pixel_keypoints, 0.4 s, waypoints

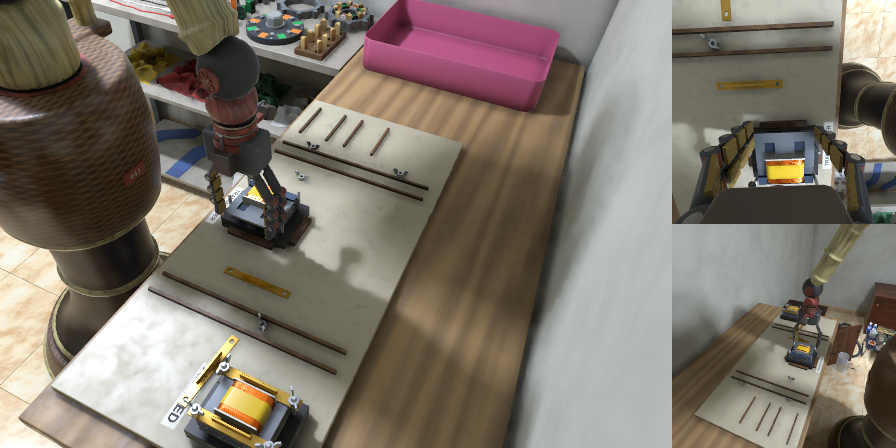R -154 -15 855, -4 69 72, -91 -33 26, 95. Base. Camera 692, 4 -69 -72

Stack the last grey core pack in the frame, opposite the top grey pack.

R404405500443504498378468503 B500500500
